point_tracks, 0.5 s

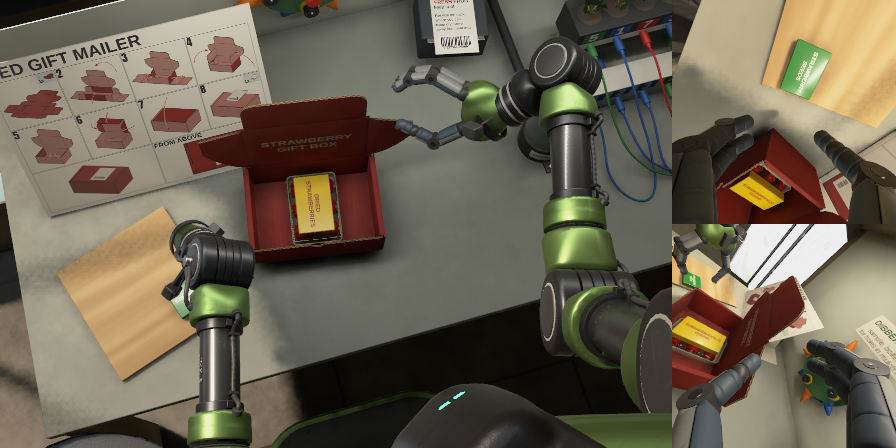R 102 -176 1225, -95 -13 29, -6 -82 -56, 49, tips 0 -34 145, 12 33 146, -12 32 147. L -185 64 1314, 9 23 97, -77 -60 22, 66, tips 0 42 145, 12 -41 146, -12 -41 147. Base. Camera 2168, 0 -30 -95
0: (485.8, 110.8, 1.190)
1: (404.7, 124.6, 1.245)
2: (403.9, 82.2, 1.206)
3: (0.000, -0.034, 0.145)
4: (0.012, 0.033, 0.146)
5: (-0.012, 0.032, 0.147)
10: (198.9, 247.7, 1.198)
11: (198.2, 246.8, 1.323)
12: (238.1, 279.9, 1.304)
13: (0.000, 0.042, 0.145)
14: (0.012, -0.041, 0.146)
15: (-0.012, -0.041, 0.147)
base: (0.000, 0.000, 0.000)

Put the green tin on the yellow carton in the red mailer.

0: (485.8, 110.8, 1.190)
1: (404.8, 124.8, 1.245)
2: (404.0, 82.1, 1.206)
3: (0.000, -0.033, 0.145)
5: (-0.012, 0.033, 0.147)
10: (162.8, 271.3, 1.210)
11: (170.4, 265.4, 1.337)
12: (197.2, 307.4, 1.316)
13: (0.000, 0.041, 0.145)
14: (0.012, -0.039, 0.146)
15: (-0.012, -0.040, 0.147)
